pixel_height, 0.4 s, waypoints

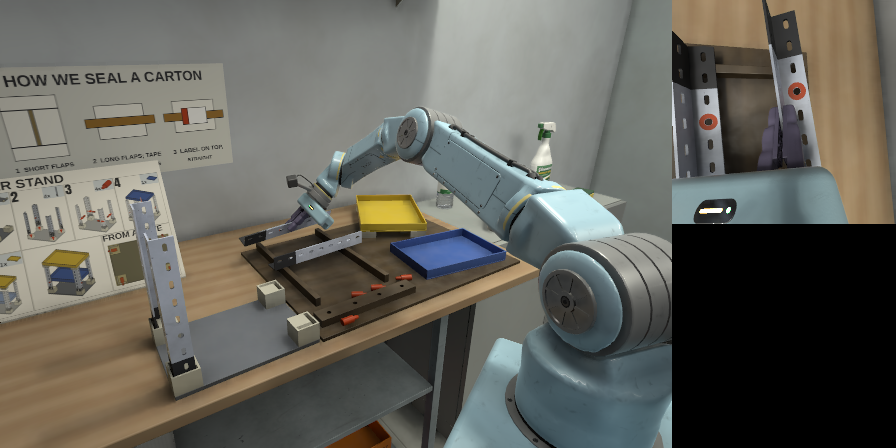R -118 401 976, -70 67 -23, -58 -35 74, 2. Base. Camera 480, 0 38 93, 100 1 0

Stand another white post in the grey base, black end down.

R281219125550477503498 B500500500
